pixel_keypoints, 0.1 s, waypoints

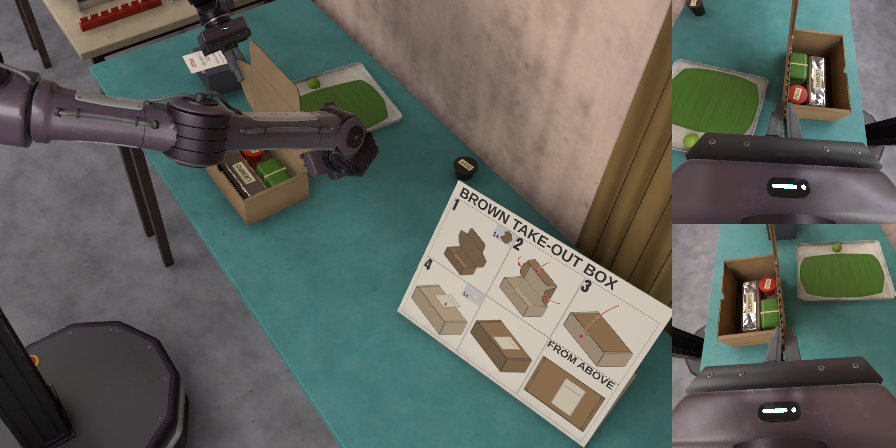R -44 -139 1540, -38 -6 92, 86 -39 33, 2. L -214 -340 1710, 42 90 12, -83 43 -36, 2. Base. Camera 1254, 0 -64 -77

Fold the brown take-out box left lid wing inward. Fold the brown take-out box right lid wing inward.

R496399498472401500480397498 L379206498401280499407277498 B500500500
